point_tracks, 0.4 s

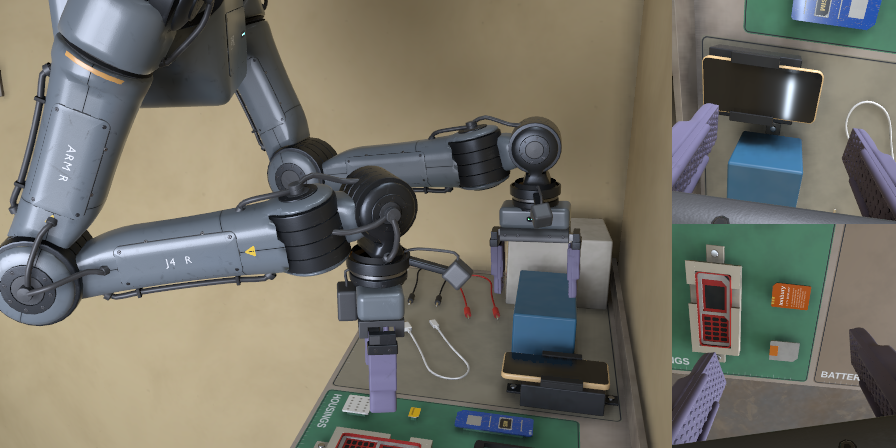R 51 175 866, 3 95 32, 1 32 -95, 94. L 292 89 1102, 7 96 28, -94 -3 34, 94. Base. Camera 623, -3 -95 -31
0: (377.4, 278.9, 0.828)
1: (376.2, 351.4, 0.920)
2: (382.4, 402.3, 0.812)
10: (534.3, 204.8, 1.068)
11: (494.9, 281.8, 1.122)
12: (575.1, 286.0, 1.083)
base: (0.000, 0.000, 0.000)

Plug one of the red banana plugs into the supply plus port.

0: (377.1, 279.1, 0.828)
1: (375.9, 351.6, 0.920)
2: (382.1, 402.5, 0.812)
10: (521.7, 206.6, 1.082)
11: (502.8, 275.0, 1.162)
12: (563.0, 289.1, 1.078)
